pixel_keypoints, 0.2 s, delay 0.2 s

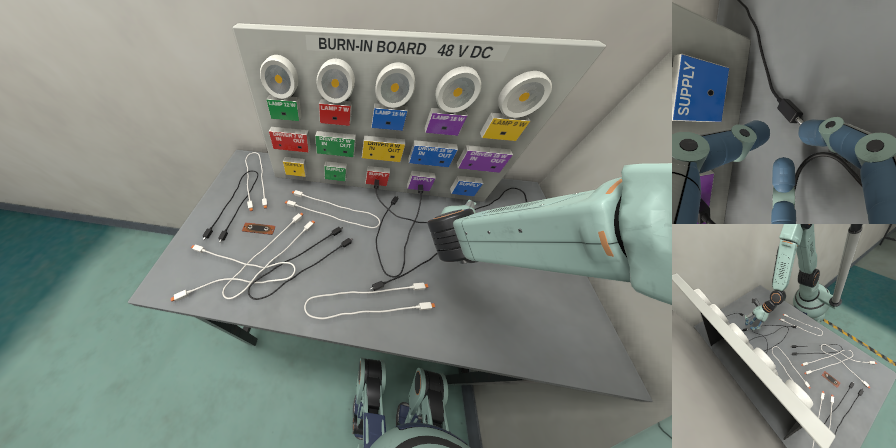R 324 -7 594, 49 -10 87, -41 85 33, 26, tips 0 -21 146, 18 11 146, -18 10 146. Base. Head 10 54. Camera 1323, 0 -59 -80

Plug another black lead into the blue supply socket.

R621500513626484514617503509t500500500i500500500m500500500 B500500500
